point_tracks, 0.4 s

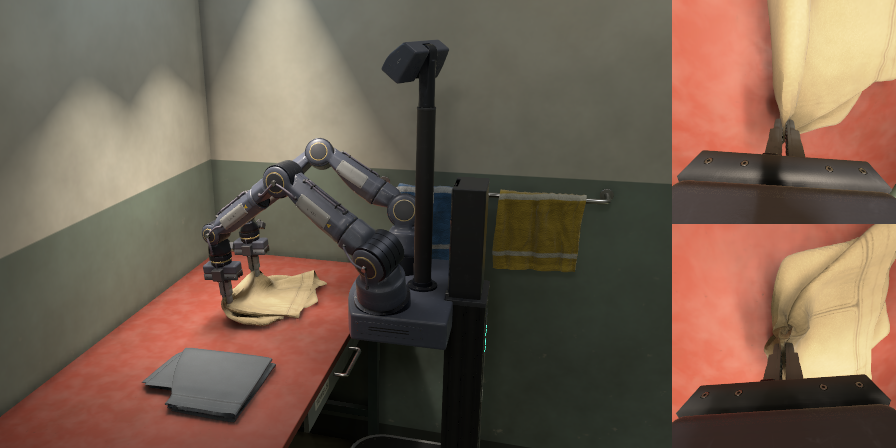R -277 167 2254, 10 95 29, 95 -1 -30, 5. L -339 235 2054, 10 95 29, 95 -1 -30, 5. Base. Camera 1768, -2 -95 -32
0: (249.4, 238.8, 2.219)
1: (251.0, 271.8, 2.257)
2: (257.6, 271.8, 2.250)
10: (220.7, 262.4, 2.019)
11: (230.2, 298.3, 2.051)
12: (223.1, 298.1, 2.058)
base: (0.000, 0.000, 0.000)

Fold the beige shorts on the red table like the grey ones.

0: (239.1, 246.1, 2.220)
1: (241.3, 279.0, 2.258)
2: (247.0, 279.1, 2.252)
10: (209.5, 270.4, 2.021)
11: (219.2, 306.1, 2.052)
12: (211.8, 305.9, 2.060)
